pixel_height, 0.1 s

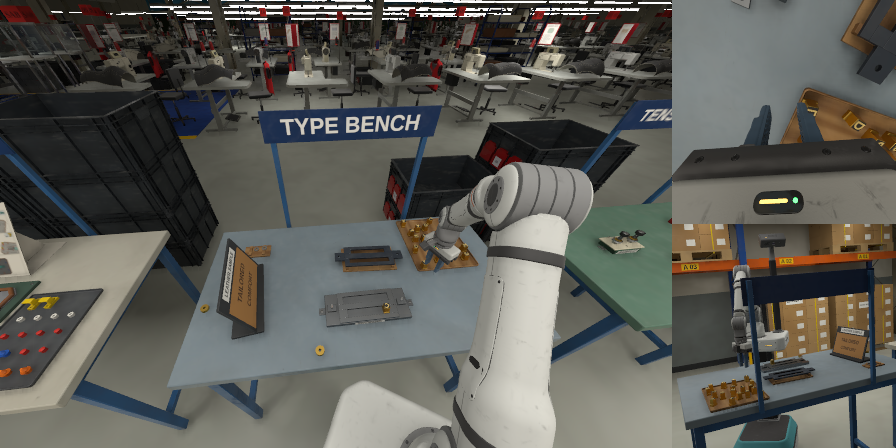R 356 670 518, 0 100 -1, -52 0 86, 32. Base. Head 23 42. Camera 753, 0 67 74, 100 0 0

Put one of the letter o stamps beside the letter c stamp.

R441256083501487500500
